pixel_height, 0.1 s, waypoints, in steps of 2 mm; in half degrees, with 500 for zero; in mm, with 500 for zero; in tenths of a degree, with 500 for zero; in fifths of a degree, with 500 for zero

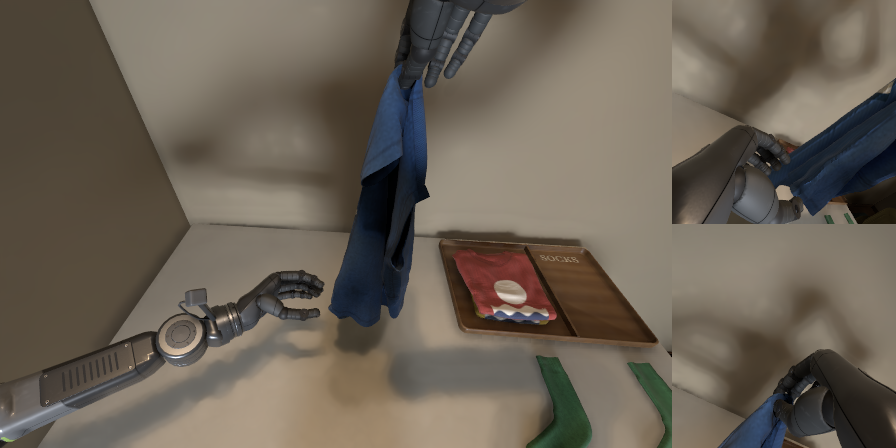R 75 83 330, -14 91 39, 14 -38 92, 0, tips 16 45 122, 22 59 126, 4 57 124, -12 52 122, -27 54 109. L -39 458 309, 98 16 -8, -8 0 -100, 42, tips 15 -19 125, 21 -75 125, 4 -75 125, -12 -76 122, -27 -78 109. Base. Head 6 41. Camera 1491, 0 66 75, 100 0 0

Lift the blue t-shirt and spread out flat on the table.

R406074704500499500500t502517493i499485493m500496499r500500500l500500500 L323298518500500502499t500499500i500500500m500500500r500500500l500500500 B500500500 E501500
